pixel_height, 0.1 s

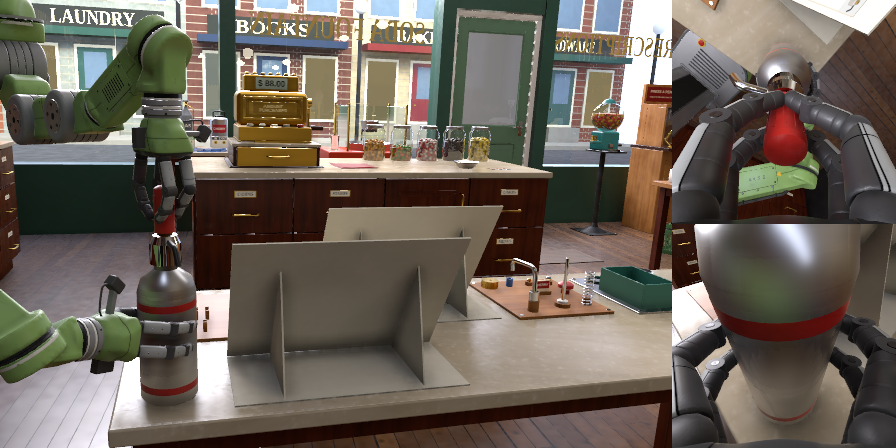R -270 383 921, 46 25 85, 88 0 -47, 86, tips 18 -52 147, 18 50 147, -18 49 147, -18 -52 147. L -267 187 929, 0 100 0, 76 0 -65, 0, tips 19 7 143, 18 -6 144, -18 -11 145, -18 13 146. Base. Camera 493, 1 21 98, 100 -3 0

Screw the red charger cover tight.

R164329110500500500485t500523499i501461494m501463494r501543494 L163212305500553500500t499496498i500510495m500514494r500483492 B500500500
